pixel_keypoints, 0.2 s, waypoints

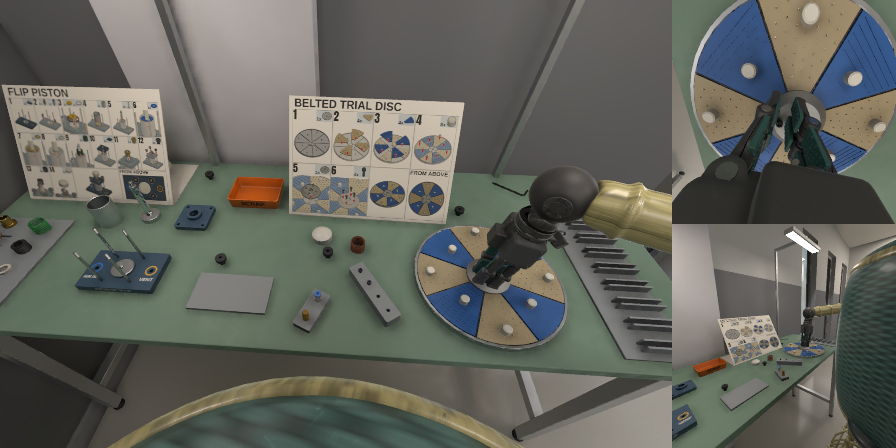R 318 106 646, -13 65 75, 28 -70 66, 16. Base. Head 17 47. Camera 599, 0 -69 -73

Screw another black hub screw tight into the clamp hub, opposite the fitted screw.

R682521499655589491646567492 E500500
